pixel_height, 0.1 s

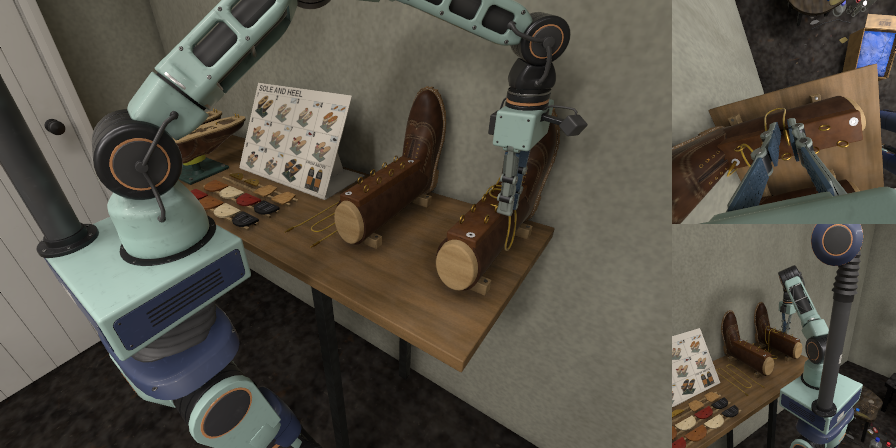R 298 375 620, 1 100 0, -66 1 -75, 16. Base. Camera 534, -4 54 84, 100 8 0

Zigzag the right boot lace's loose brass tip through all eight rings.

R507201158500500500500 B500500500
